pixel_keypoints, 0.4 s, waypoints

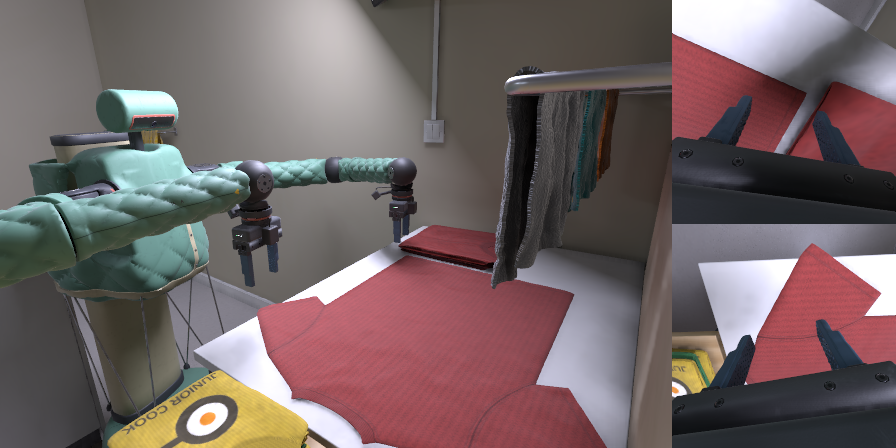R -166 111 840, 4 96 28, 48 -27 84, 72. L 214 36 1226, 4 96 29, 47 -27 84, 72. Base. Camera 1285, -4 -96 -29

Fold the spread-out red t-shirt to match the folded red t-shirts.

R428529591423606604443589571 L565477506570525496560534516 B500500500
